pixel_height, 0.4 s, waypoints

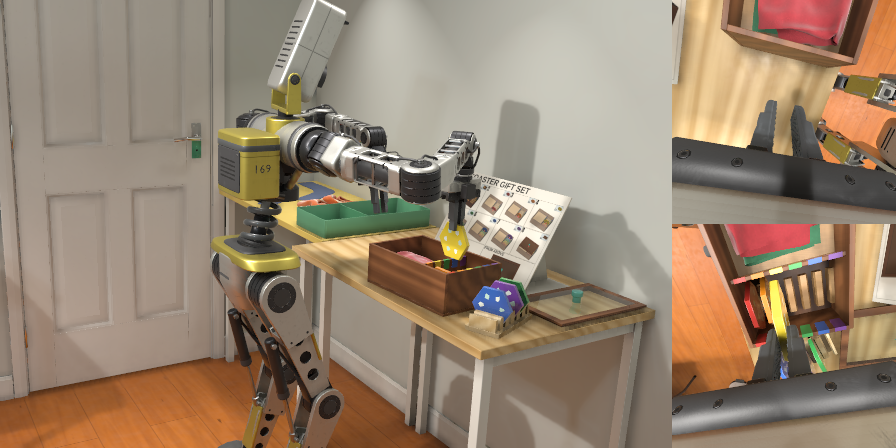R 322 475 1878, 0 100 0, 82 0 57, 9. L 148 504 2156, 14 97 -22, -82 -1 -57, 18. Base. Camera 686, 1 25 97, 100 -4 0

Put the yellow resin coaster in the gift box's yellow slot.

R453247151500500500491 L380208182 B500500500
